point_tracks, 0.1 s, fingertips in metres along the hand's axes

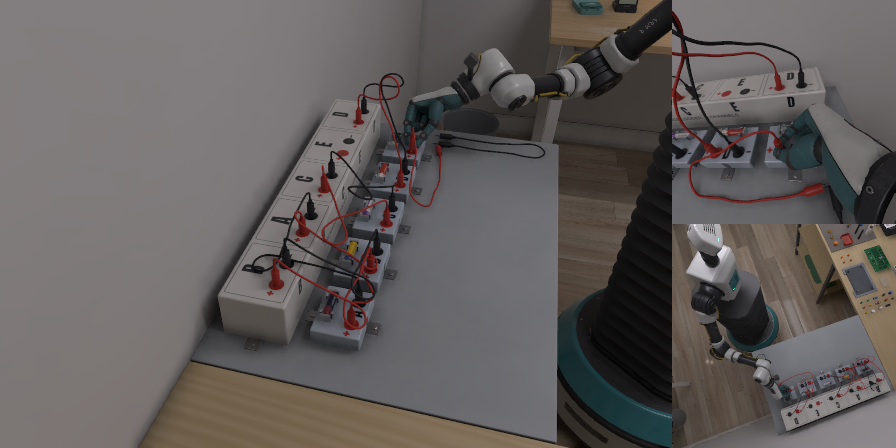R 169 -182 1345, -35 94 -3, -86 -31 40, 0, tips 16 37 125, 16 58 126, 7 45 63, -10 43 56, -22 42 51. Base. Camera 1576, -2 -78 -63
0: (431.8, 88.3, 1.349)
1: (417.1, 140.7, 1.341)
2: (408.7, 138.4, 1.349)
3 thumb: (0.016, 0.037, 0.125)
4 index: (0.016, 0.058, 0.126)
5 middle: (0.007, 0.045, 0.063)
6 ring: (-0.010, 0.043, 0.056)
7 little: (-0.022, 0.042, 0.051)
base: (0.000, 0.000, 0.000)

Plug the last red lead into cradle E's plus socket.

0: (431.8, 89.0, 1.350)
1: (417.1, 141.4, 1.342)
2: (408.7, 139.1, 1.351)
3 thumb: (0.018, 0.065, 0.113)
4 index: (0.022, 0.031, 0.113)
5 middle: (0.006, 0.045, 0.063)
6 ring: (-0.010, 0.042, 0.056)
7 little: (-0.022, 0.042, 0.050)
